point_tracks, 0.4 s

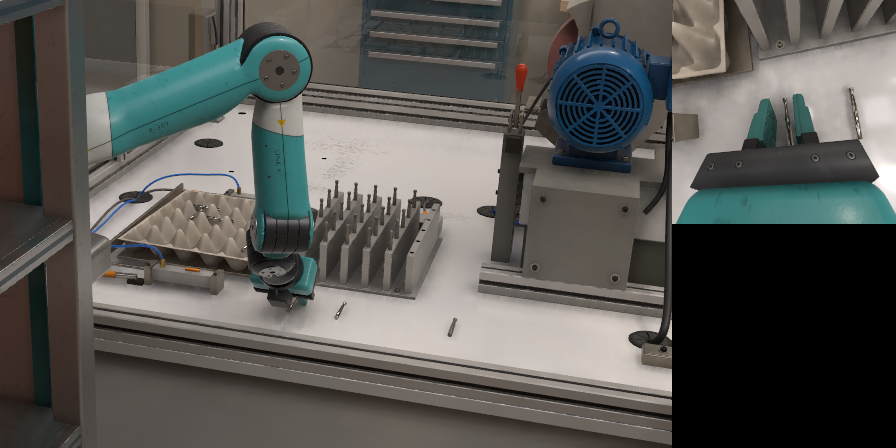R -68 109 1814, 15 38 91, 97 13 -22, 24. Camera 756, 5 -93 -35
0: (278.4, 264.3, 1.704)
1: (280.1, 288.3, 1.818)
2: (306.1, 292.2, 1.809)

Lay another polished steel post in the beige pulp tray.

0: (278.5, 261.1, 1.702)
1: (287.2, 286.4, 1.814)
2: (299.1, 288.2, 1.809)
